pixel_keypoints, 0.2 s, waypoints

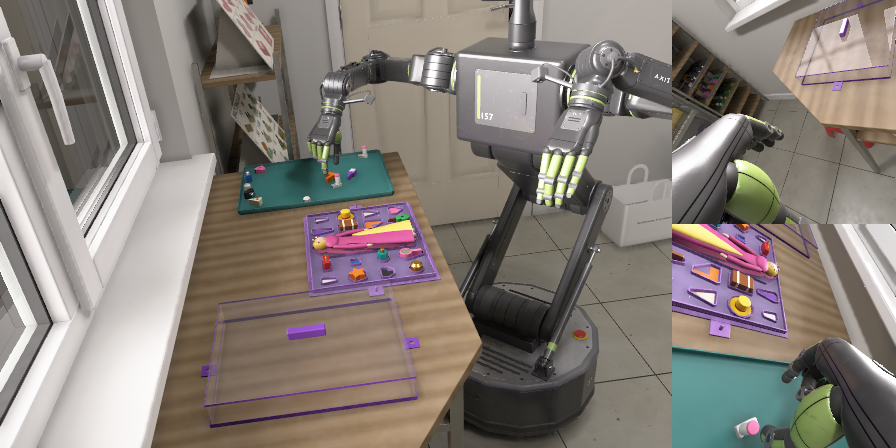R -13 -162 1676, 7 86 50, -43 48 -77, 33, tips 15 14 124, 15 80 125, 6 44 74, -10 40 66, -21 39 59. L 401 -70 1095, 11 86 49, 65 -44 62, 96, tips 15 12 123, 21 -106 124, 4 -106 125, -13 -107 122, -28 -104 102. Base. Camera 762, -11 -86 -49

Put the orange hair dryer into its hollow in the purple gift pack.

R487344538497398535485410536t500500500i500500500m500500499r500500500l500501499 L725347500 B500501500
